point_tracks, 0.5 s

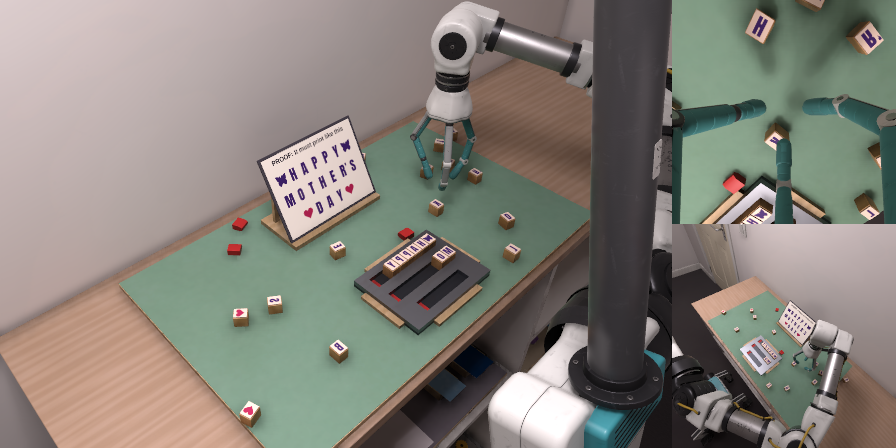R 213 -94 1179, 3 77 64, 83 35 -45, 39, tips 0 -26 199, 23 13 199, -22 13 199. Base. Camera 780, 0 -75 -66
0: (446.1, 124.7, 1.102)
1: (427.2, 172.0, 1.192)
2: (453.8, 181.1, 1.166)
3: (0.000, -0.026, 0.199)
4: (0.023, 0.013, 0.199)
5: (-0.022, 0.013, 0.199)
base: (0.000, 0.000, 0.000)

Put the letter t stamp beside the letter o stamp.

0: (446.6, 87.2, 1.220)
1: (439.3, 128.9, 1.321)
2: (440.7, 143.4, 1.277)
3: (0.000, -0.025, 0.199)
5: (-0.023, 0.013, 0.199)
